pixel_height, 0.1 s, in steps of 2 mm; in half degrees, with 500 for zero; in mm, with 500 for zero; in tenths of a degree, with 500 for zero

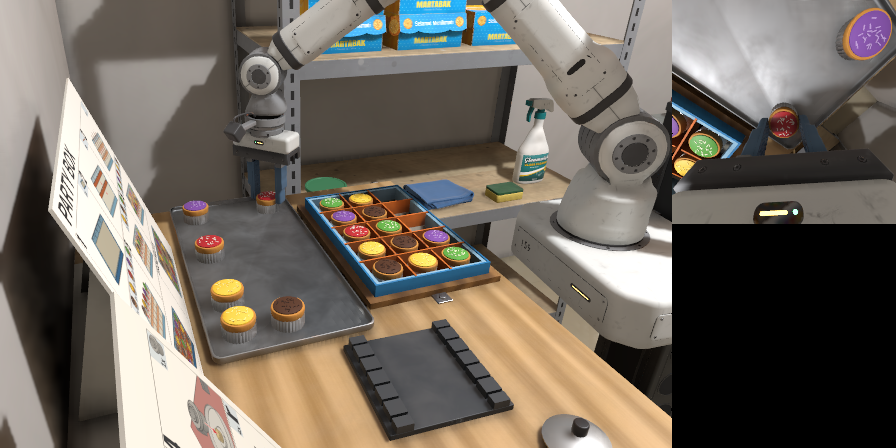R -116 434 947, 0 100 1, -92 0 40, 41. Base. Camera 1250, 1 46 89, 100 -2 0

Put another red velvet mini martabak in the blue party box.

R267188413500500500499 B500500500
